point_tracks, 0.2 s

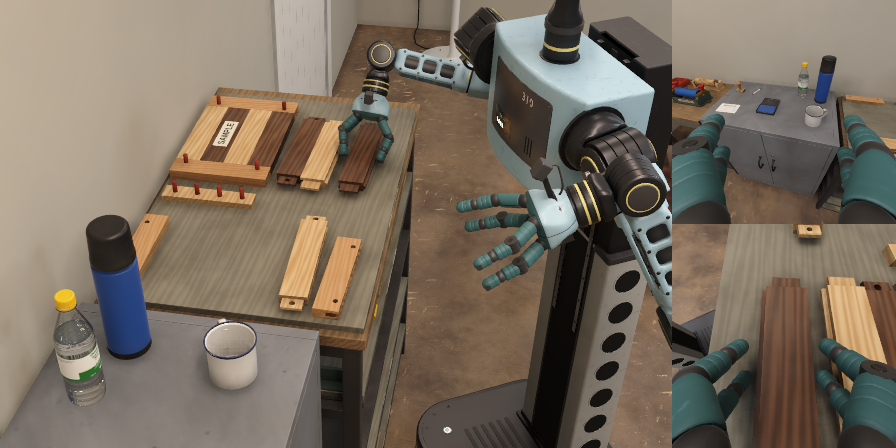R 60 -161 2164, -19 98 -3, -97 -19 14, 68, tips 19 -42 131, 19 42 131, -19 42 131, -19 -42 131. L 195 26 1315, -92 35 17, -7 -57 82, 112, tips 19 66 131, 19 -66 131, -19 -66 131, -19 66 131. Base. Camera 1222, -1 -80 -60
0: (372.0, 99.8, 2.167)
1: (380.8, 155.2, 2.158)
2: (342.8, 148.4, 2.170)
3: (0.019, -0.042, 0.131)
4: (0.019, 0.042, 0.131)
5: (-0.019, 0.042, 0.131)
6: (-0.019, -0.042, 0.131)
10: (561.5, 210.7, 1.294)
11: (468.7, 214.7, 1.369)
12: (486.8, 271.3, 1.261)
13: (0.019, 0.066, 0.131)
14: (0.019, -0.066, 0.131)
15: (-0.019, -0.066, 0.131)
16: (-0.019, 0.066, 0.131)
base: (0.000, 0.000, 0.000)

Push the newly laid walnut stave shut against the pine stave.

0: (381.4, 99.0, 2.161)
1: (382.7, 155.6, 2.157)
2: (345.8, 143.1, 2.160)
10: (561.6, 210.8, 1.294)
11: (468.9, 214.7, 1.368)
12: (486.9, 271.3, 1.261)
